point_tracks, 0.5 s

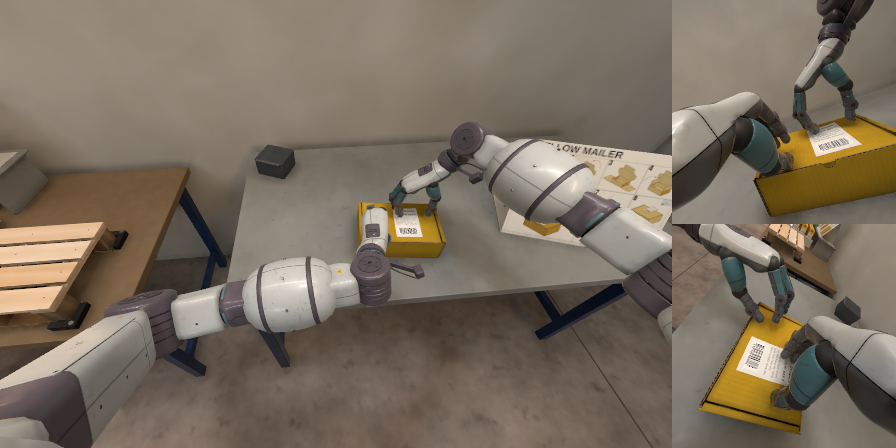R 241 -40 818, 9 69 72, -98 -5 18, 62, tips 21 18 153, 30 99 154, 6 100 154. L 128 11 772, 22 7 97, 12 99 -9, 18, tips 22 -40 153, 30 -78 155, 6 -78 154. Base. Head 3 49. Camera 1497, 0 -65 -76
0: (418.3, 178.3, 0.732)
1: (427.0, 210.5, 0.811)
2: (399.6, 209.4, 0.826)
3: (0.021, 0.018, 0.153)
4: (0.030, 0.099, 0.154)
5: (0.006, 0.100, 0.154)
10: (376.4, 224.3, 0.655)
11: (379.9, 233.4, 0.771)
12: (378.2, 220.3, 0.774)
13: (0.022, -0.040, 0.153)
14: (0.030, -0.078, 0.155)
15: (0.006, -0.078, 0.154)
base: (0.000, 0.000, 0.000)
head: (0.060, 0.859)

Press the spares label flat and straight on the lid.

0: (433.0, 181.5, 0.736)
1: (441.2, 213.4, 0.813)
2: (413.2, 212.4, 0.829)
3: (0.021, 0.017, 0.153)
4: (0.030, 0.098, 0.154)
5: (0.005, 0.102, 0.156)
10: (376.3, 225.2, 0.660)
11: (380.0, 236.7, 0.774)
12: (377.6, 219.0, 0.779)
13: (0.019, -0.026, 0.155)
14: (0.030, -0.078, 0.154)
15: (0.006, -0.078, 0.153)
